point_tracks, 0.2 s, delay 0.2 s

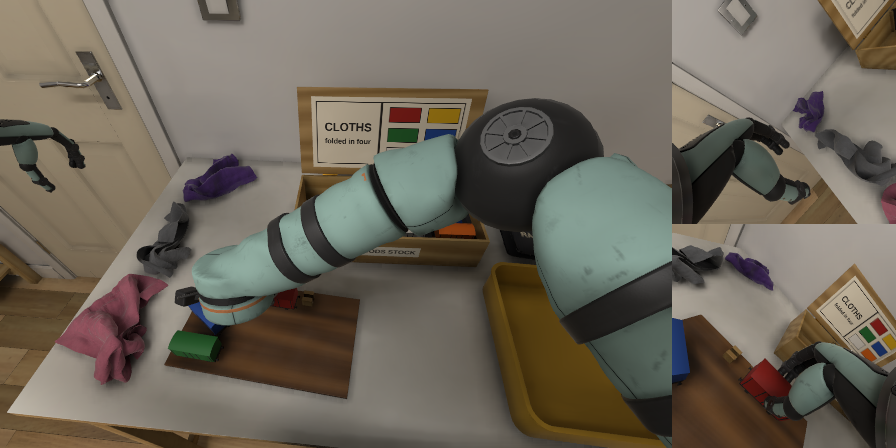R -106 112 537, 0 68 73, 16 -72 67, 28, tips 13 20 104, 18 60 105, 3 60 105. L -460 -86 527, 1 69 73, -16 72 -68, 50, tips 13 -8 105, 18 -70 106, 4 -70 105. Base. Head 5 38. Camera 564, -1 -68 -73
0: (260.4, 244.1, 0.449)
1: (268.7, 301.0, 0.520)
2: (276.9, 276.9, 0.553)
3: (0.013, 0.020, 0.104)
4: (0.018, 0.060, 0.105)
5: (0.003, 0.060, 0.105)
10: (6.9, 103.4, 0.440)
11: (45.7, 185.4, 0.504)
12: (76.8, 160.1, 0.551)
13: (0.013, -0.008, 0.105)
14: (0.018, -0.070, 0.106)
15: (0.004, -0.070, 0.105)
base: (0.000, 0.000, 0.000)
head: (0.088, 0.664)

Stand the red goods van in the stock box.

0: (275.0, 200.0, 0.425)
1: (283.0, 262.2, 0.501)
2: (288.2, 246.3, 0.524)
3: (0.014, 0.030, 0.102)
4: (0.018, 0.053, 0.104)
5: (0.003, 0.057, 0.104)
10: (6.6, 103.5, 0.440)
11: (45.6, 185.5, 0.504)
12: (76.6, 160.1, 0.551)
